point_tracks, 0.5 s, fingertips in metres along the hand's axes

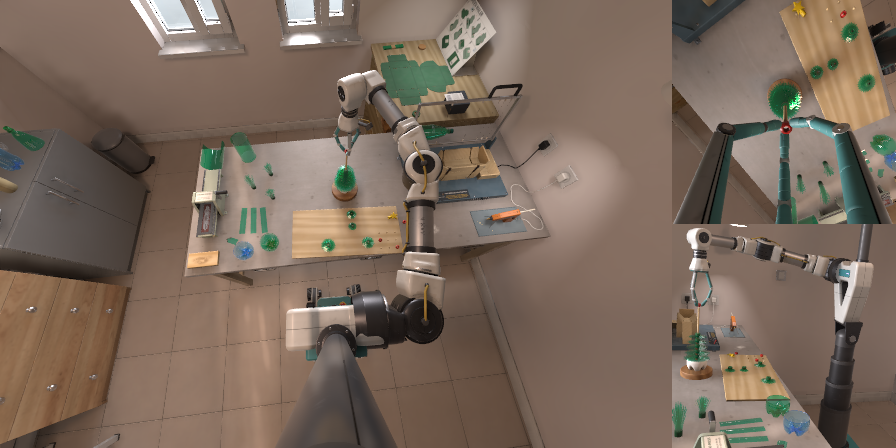R 49 -327 1003, 0 37 93, -81 55 -21, 13, tips 0 -10 199, 13 8 200, -10 7 199. Base. Camera 1154, 0 -37 -93
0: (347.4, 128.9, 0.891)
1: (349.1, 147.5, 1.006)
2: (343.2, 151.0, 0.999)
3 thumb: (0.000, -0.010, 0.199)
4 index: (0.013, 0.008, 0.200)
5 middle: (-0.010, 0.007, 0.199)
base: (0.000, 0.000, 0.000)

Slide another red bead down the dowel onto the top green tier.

0: (347.3, 131.2, 0.902)
1: (347.9, 150.1, 1.016)
2: (344.3, 152.2, 1.011)
3 thumb: (0.001, -0.001, 0.196)
4 index: (-0.003, 0.000, 0.194)
5 middle: (0.003, 0.002, 0.194)
